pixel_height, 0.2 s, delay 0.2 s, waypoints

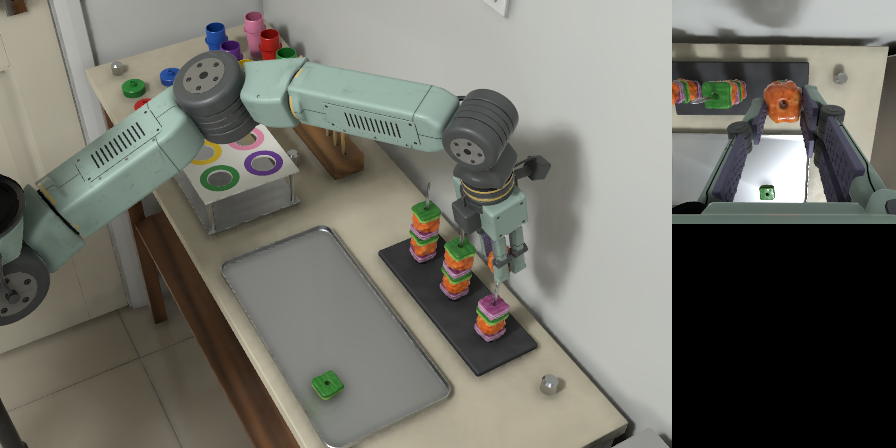R 212 860 812, 22 97 12, 48 0 -88, 33. Base. Camera 1049, 0 70 71, 100 1 0

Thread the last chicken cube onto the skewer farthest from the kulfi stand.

R495269159499499501498 B500500500
